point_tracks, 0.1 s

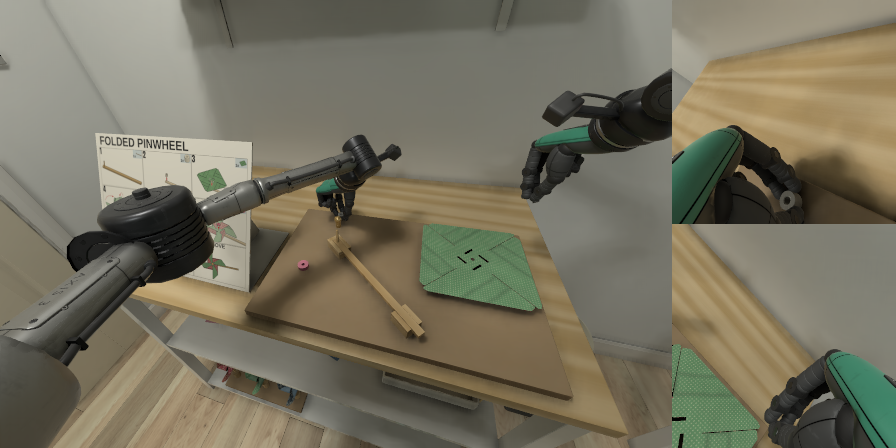R 347 -54 446, 7 77 64, 4 -64 76, 0, tips 15 41 124, 24 50 125, 7 50 125, -10 41 60, -21 40 55. L 15 -29 666, 7 77 63, 56 49 -67, 12, tips 15 -32 124, 24 -57 126, 6 -59 125, -10 -40 66, -22 -39 60. Base. Head 17 26. Camera 439, -7 -77 -64
0: (569.0, 122.4, 0.369)
1: (536.4, 195.3, 0.439)
2: (530.1, 189.1, 0.454)
3: (0.015, 0.041, 0.124)
4: (0.024, 0.050, 0.125)
5: (0.007, 0.050, 0.125)
6: (-0.010, 0.041, 0.060)
7: (-0.021, 0.040, 0.055)
10: (337.8, 170.6, 0.590)
11: (344.4, 214.9, 0.655)
12: (337.5, 209.3, 0.676)
13: (0.015, -0.032, 0.124)
14: (0.024, -0.057, 0.126)
15: (0.006, -0.059, 0.125)
16: (-0.010, -0.040, 0.066)
17: (-0.022, -0.039, 0.060)
base: (0.000, 0.000, 0.000)
head: (0.297, 0.454)

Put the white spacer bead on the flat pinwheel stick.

3: (0.015, 0.044, 0.123)
4: (0.023, 0.047, 0.124)
5: (0.006, 0.047, 0.124)
6: (-0.010, 0.041, 0.061)
10: (337.8, 169.4, 0.588)
11: (343.8, 213.4, 0.655)
12: (337.9, 208.7, 0.672)
13: (0.015, -0.037, 0.123)
14: (0.023, -0.055, 0.125)
15: (0.006, -0.058, 0.124)
16: (-0.010, -0.041, 0.066)
17: (-0.021, -0.039, 0.059)
